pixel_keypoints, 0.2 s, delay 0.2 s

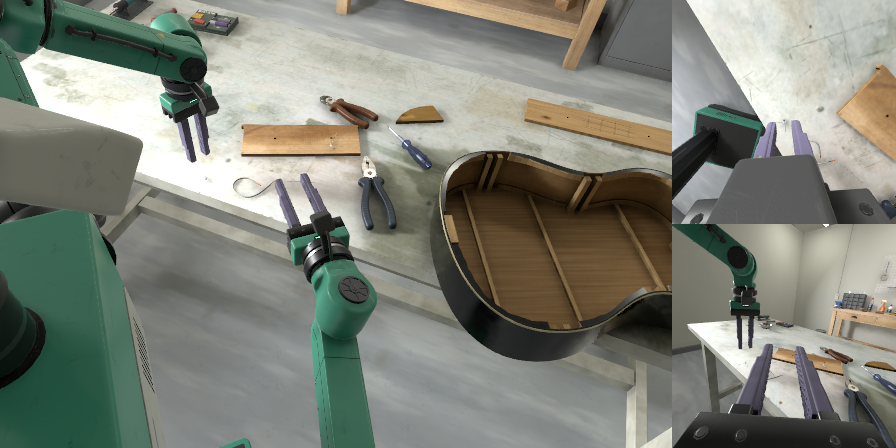R -67 -61 788, -35 -72 60, 94 -24 26, 30. L -263 -138 966, -5 65 76, 69 -52 50, 20. Camera 714, 5 -66 -75

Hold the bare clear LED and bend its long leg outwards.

R482525500 L344280473365358475346371475
